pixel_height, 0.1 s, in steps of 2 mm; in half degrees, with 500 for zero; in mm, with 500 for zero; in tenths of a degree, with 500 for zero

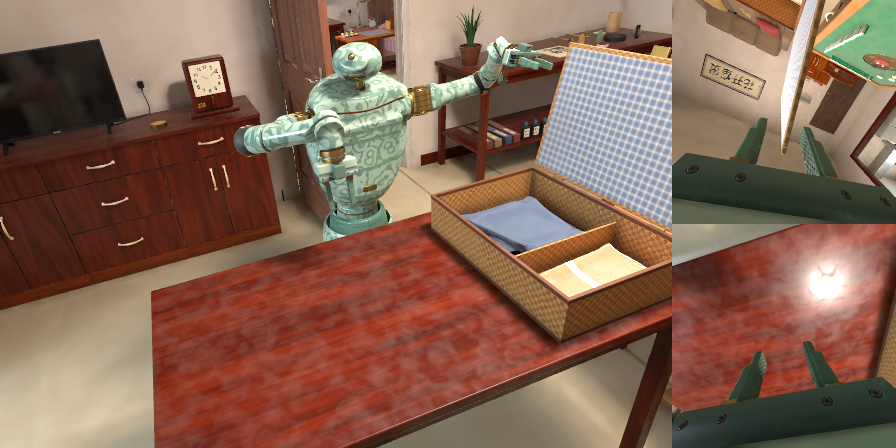R -48 616 1149, 8 98 -20, 95 -2 31, 50. L 602 391 1503, 35 8 -93, 91 20 36, 44. Base. Camera 1596, -5 51 86, 99 10 0

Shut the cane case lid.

R341202490 L546059610492499500500 B500500500
